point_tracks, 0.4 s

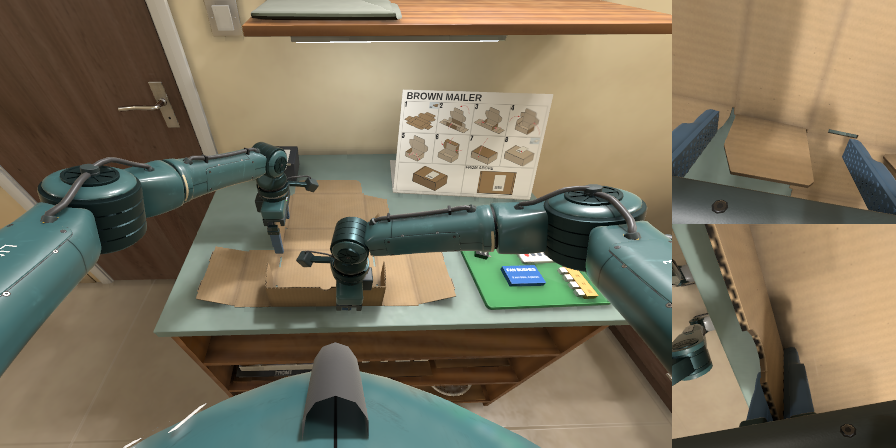R 23 171 607, -1 69 72, 0 -72 69, 3. L -137 18 715, 0 70 71, 0 71 -70, 110. Base. Head 0 45. Camera 564, 0 -71 -71
0: (348.1, 270.3, 0.520)
1: (345.7, 306.7, 0.599)
2: (345.4, 297.0, 0.615)
10: (274.0, 193.2, 0.629)
11: (277.7, 249.7, 0.669)
12: (284.6, 212.4, 0.760)
base: (0.000, 0.000, 0.000)
head: (-0.001, 0.785)

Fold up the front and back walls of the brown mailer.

0: (348.2, 275.7, 0.529)
1: (346.0, 311.5, 0.607)
2: (345.8, 303.1, 0.621)
10: (267.1, 195.6, 0.598)
11: (271.4, 254.7, 0.638)
12: (279.4, 215.1, 0.729)
head: (-0.003, 0.785)
